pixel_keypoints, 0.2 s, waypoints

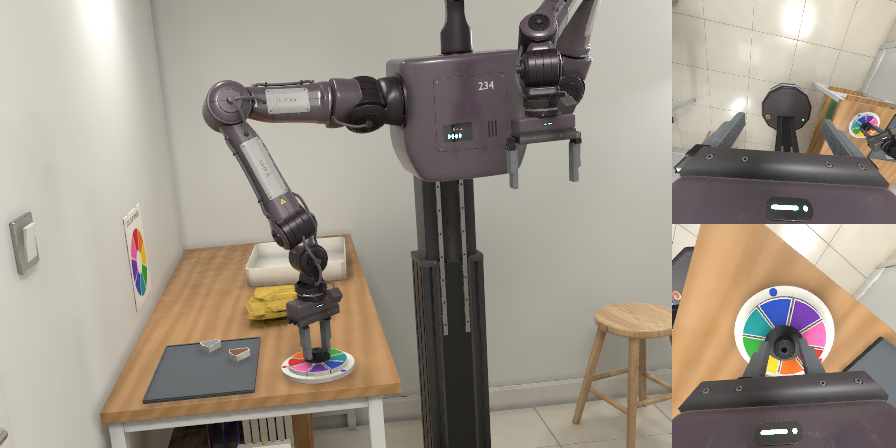R -42 273 1667, 8 97 23, -74 21 -63, 42. L 398 -87 1467, 8 97 23, -98 12 -14, 110. Base. Camera 678, -8 -97 -22

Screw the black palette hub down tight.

R475608500485678505475694495 L704337500673436500737425500 B500500500
